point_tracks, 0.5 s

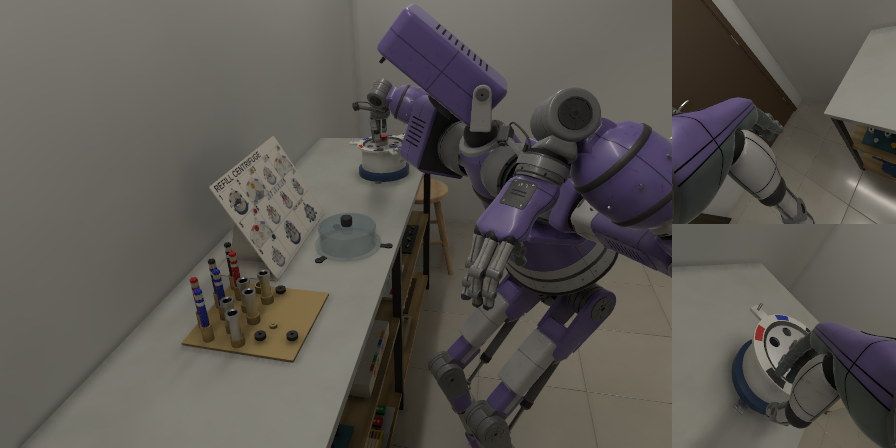R 146 -293 1797, 10 88 46, 1 -47 88, 33, tips 15 23 124, 23 71 125, 6 71 125, -10 40 66. L 219 70 692, 7 89 45, 75 -35 56, 96, tips 15 12 123, 21 -106 124, 4 -106 125, -13 -107 122. Base. Camera 731, -7 -89 -45
0: (374.0, 106.9, 1.741)
1: (376.8, 142.7, 1.774)
2: (375.9, 137.8, 1.821)
3: (0.015, 0.023, 0.124)
4: (0.023, 0.071, 0.125)
5: (0.006, 0.071, 0.125)
6: (-0.010, 0.040, 0.066)
10: (502.4, 193.8, 0.638)
11: (519.0, 257.8, 0.724)
12: (470.2, 292.3, 0.659)
13: (0.015, 0.012, 0.123)
14: (0.021, -0.106, 0.124)
15: (0.004, -0.106, 0.125)
16: (-0.013, -0.107, 0.122)
base: (0.000, 0.000, 0.000)

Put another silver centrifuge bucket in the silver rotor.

0: (355.3, 116.6, 1.654)
1: (359.9, 153.9, 1.687)
2: (356.1, 149.0, 1.733)
4: (0.024, 0.070, 0.125)
10: (502.5, 193.9, 0.637)
11: (519.0, 257.9, 0.724)
12: (470.3, 292.4, 0.659)
